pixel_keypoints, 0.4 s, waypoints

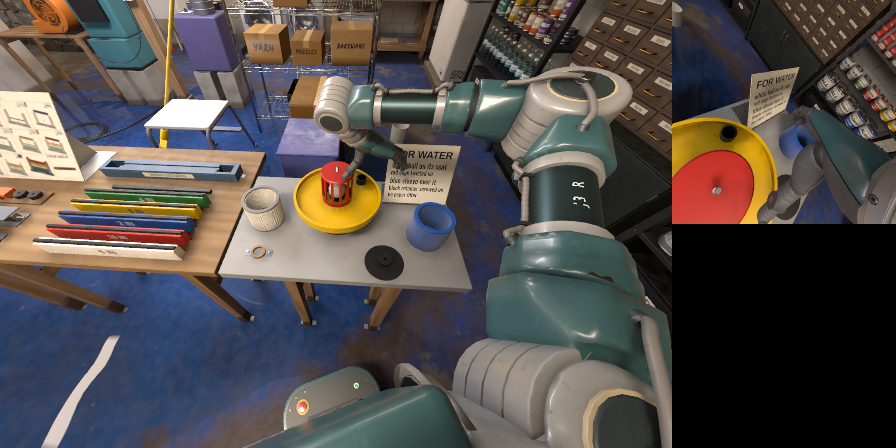R 93 -138 594, 1 60 80, 93 -29 21, 96, tips 15 -30 113, 21 124 112, 4 121 116, -12 123 110, -29 119 90. Base. Camera 599, 0 -60 -80

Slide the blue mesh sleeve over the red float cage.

R586387504557457495588435509t500500500i500500500m500503498r500501499l500502498 B500500500
